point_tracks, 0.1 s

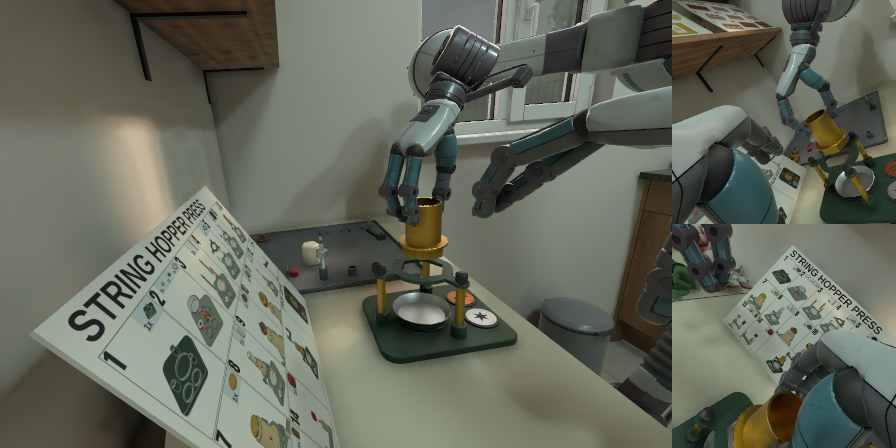R 142 -26 491, 7 95 31, -83 23 -51, 49, tips 21 22 153, 34 92 155, 8 91 155. L 204 18 267, -20 77 61, 57 60 -56, 119, tips 21 14 152, 30 -130 154, 6 -130 154. Base. Camera 344, -7 -95 -30
0: (423.3, 130.1, 0.454)
1: (436.0, 202.8, 0.509)
2: (407.1, 211.4, 0.474)
3: (0.021, 0.022, 0.153)
4: (0.034, 0.092, 0.155)
5: (0.008, 0.091, 0.155)
10: (690.8, 107.3, 0.194)
11: (657.6, 301.2, 0.228)
12: (497.0, 199.3, 0.306)
13: (0.021, 0.014, 0.152)
14: (0.030, -0.130, 0.154)
15: (0.006, -0.130, 0.154)
base: (0.000, 0.000, 0.000)

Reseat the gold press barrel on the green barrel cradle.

0: (423.5, 135.8, 0.451)
1: (433.1, 209.5, 0.501)
2: (410.2, 216.4, 0.474)
3: (0.024, 0.054, 0.146)
4: (0.032, 0.075, 0.152)
5: (0.008, 0.076, 0.150)
10: (690.9, 104.4, 0.194)
11: (657.3, 298.2, 0.229)
12: (497.4, 197.1, 0.307)
13: (0.021, 0.013, 0.152)
